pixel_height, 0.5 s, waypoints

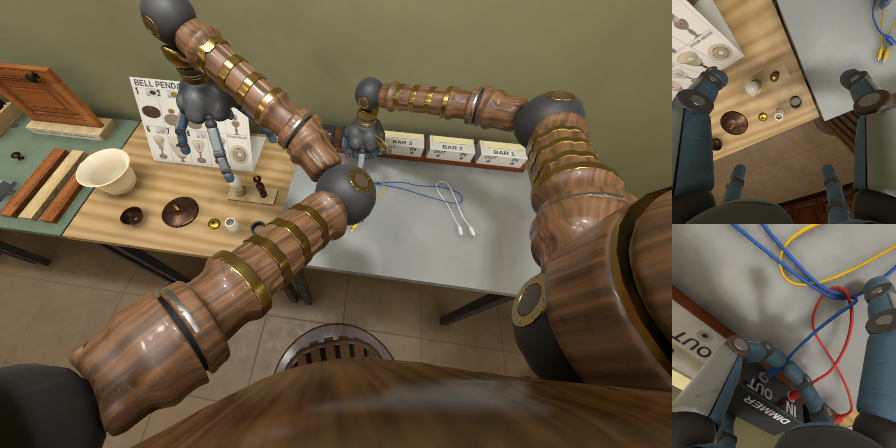R 94 761 690, 1 100 10, -99 -1 14, 2, tips 0 -10 164, 133 0 167, 0 12 164, -136 0 165. L -276 512 514, 0 100 0, 98 0 18, 195, tips 0 110 179, 110 0 179, 0 -110 179, -110 0 179. Base. Camera 799, 0 88 47, 100 0 0

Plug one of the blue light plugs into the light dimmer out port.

R361155040499500500498t500503498i500500501m500496497r503500502 L228142287 B500500500
